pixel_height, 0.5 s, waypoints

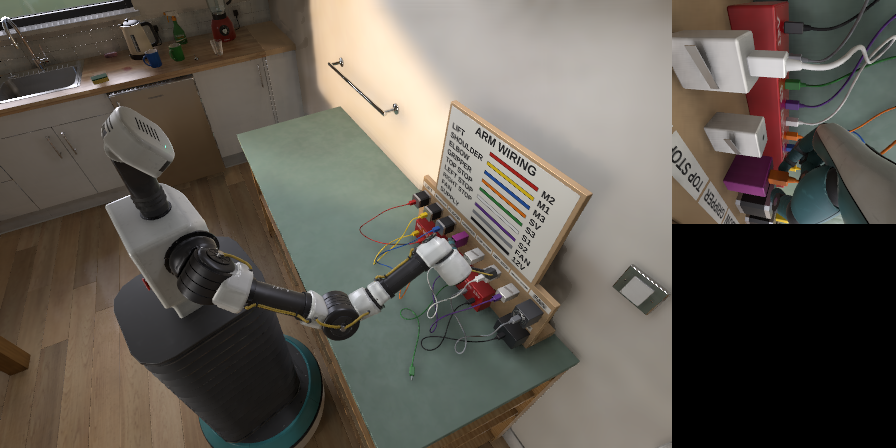R 299 872 729, 23 8 97, -10 99 -6, 8, tips 13 33 122, 15 67 125, 7 45 63, -10 43 56, -22 42 51. Base. Camera 1039, -5 72 69, 100 6 0

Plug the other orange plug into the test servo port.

R448246176500500500506t501493502i500502500m499497509r500497509l500499507 B500500500
